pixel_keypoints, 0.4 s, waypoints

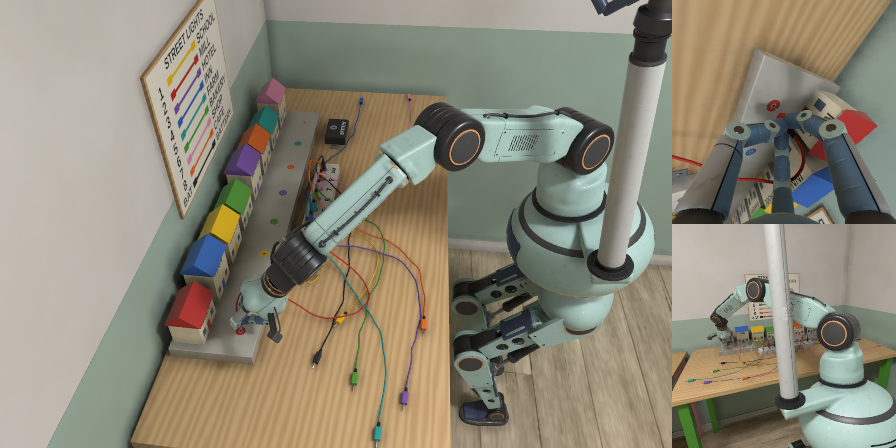R -193 196 1174, -51 54 66, -83 -51 -23, 1, tips 0 -3 142, 10 3 145, -11 3 145. Base. Camera 1790, -2 -72 -69

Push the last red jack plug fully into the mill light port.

R430602508414648509398635506t500515489i472487478m528487479 B500500500
